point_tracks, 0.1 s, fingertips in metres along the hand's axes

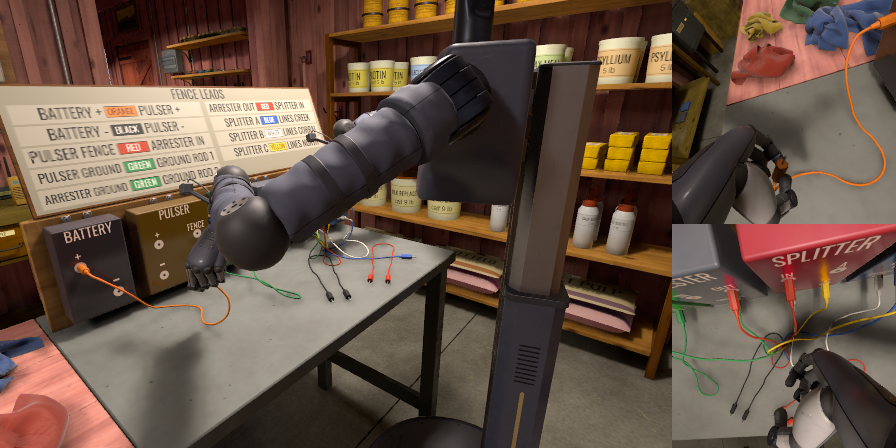R -6 -76 1118, -3 73 -68, -11 67 73, 16, tips 17 25 106, 17 69 108, 7 43 74, -10 41 66, -22 39 59. L -267 130 797, -4 82 58, 34 -53 78, 0, tips 19 -36 106, 19 -55 107, 7 -46 62, -10 -44 56, -22 -42 51. Base. Camera 471, -2 -95 -31
0: (334.2, 171.1, 1.199)
1: (333.6, 192.7, 1.105)
2: (332.3, 201.6, 1.131)
3 thumb: (0.017, 0.025, 0.106)
4 index: (0.017, 0.069, 0.108)
5 middle: (0.007, 0.043, 0.074)
6 ring: (-0.010, 0.041, 0.066)
7 little: (-0.022, 0.039, 0.059)
10: (198.4, 239.7, 0.728)
11: (210.9, 281.7, 0.805)
12: (205.2, 288.0, 0.789)
13 thumb: (0.019, -0.036, 0.106)
14 index: (0.019, -0.055, 0.107)
15 middle: (0.007, -0.046, 0.062)
16 ring: (-0.010, -0.044, 0.056)
17 little: (-0.022, -0.042, 0.051)
base: (0.000, 0.000, 0.000)

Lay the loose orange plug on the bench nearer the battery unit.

0: (334.2, 171.1, 1.199)
1: (333.5, 192.5, 1.104)
2: (332.2, 201.6, 1.132)
4 index: (0.017, 0.070, 0.108)
7 little: (-0.021, 0.039, 0.059)
10: (201.4, 245.7, 0.720)
11: (215.6, 291.5, 0.788)
12: (211.2, 297.9, 0.771)
13 thumb: (0.021, -0.056, 0.094)
14 index: (0.023, -0.037, 0.094)
